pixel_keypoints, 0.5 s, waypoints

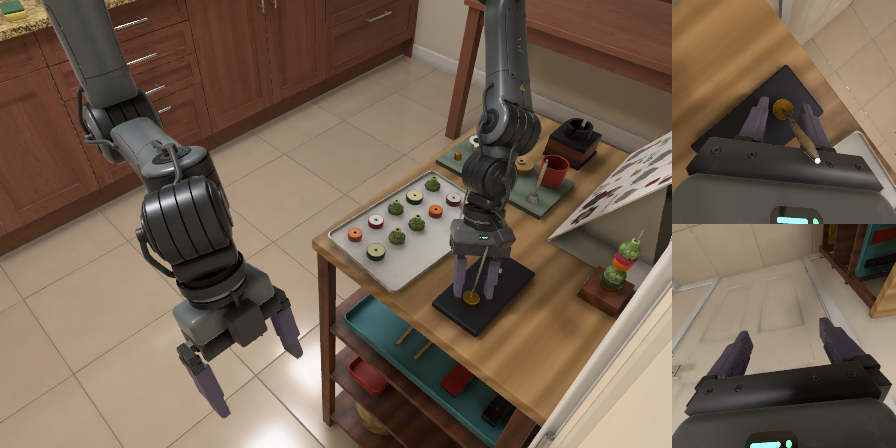R -91 171 575, 23 84 49, 72 -49 49, 94. L 244 115 892, -3 94 34, -100 -6 6, 43. Base. Camera 760, 0 -71 -71

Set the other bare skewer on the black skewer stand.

R384600501 L641384455626492450659481470 B500500500
